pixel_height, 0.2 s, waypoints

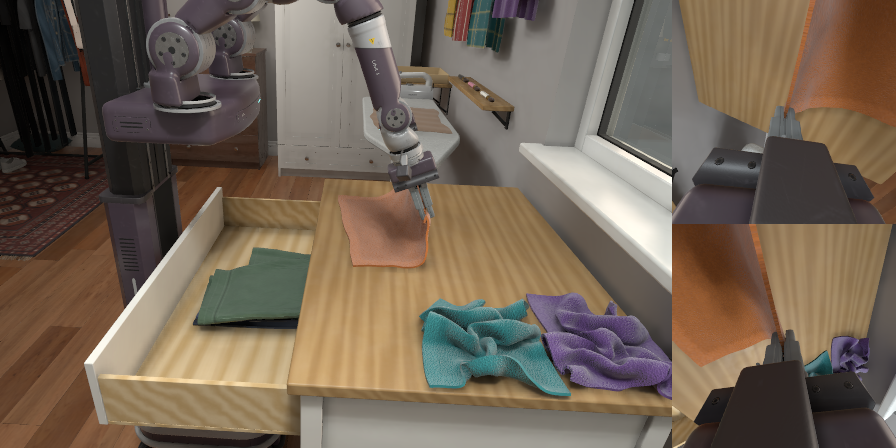R 208 404 920, 39 92 -2, 92 -39 -4, 7. L 216 393 1259, 38 92 -5, -92 39 3, 3. Base. Camera 680, 1 43 90, 100 -3 0

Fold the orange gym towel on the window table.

R421215266499499492499 L401157289498499492497
